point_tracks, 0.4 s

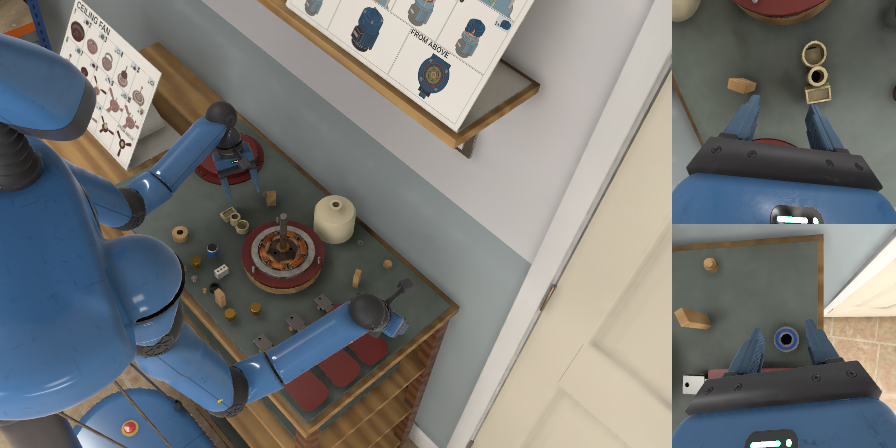R 128 220 1672, 30 20 93, 78 51 -36, 58. L -241 -88 1874, 14 75 64, -94 31 -16, 65. Base. Camera 2284, 6 -63 -78
0: (377.8, 314.4, 1.560)
1: (377.0, 309.2, 1.686)
2: (404.3, 328.0, 1.659)
10: (230.7, 151.2, 1.796)
11: (225.9, 194.2, 1.867)
12: (257.4, 184.1, 1.880)
base: (0.000, 0.000, 0.000)

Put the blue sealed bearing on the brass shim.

0: (376.7, 319.0, 1.577)
1: (376.0, 313.4, 1.703)
2: (403.0, 332.2, 1.675)
10: (230.7, 151.3, 1.796)
11: (226.0, 194.2, 1.867)
12: (257.4, 184.2, 1.880)
base: (0.000, 0.000, -0.001)
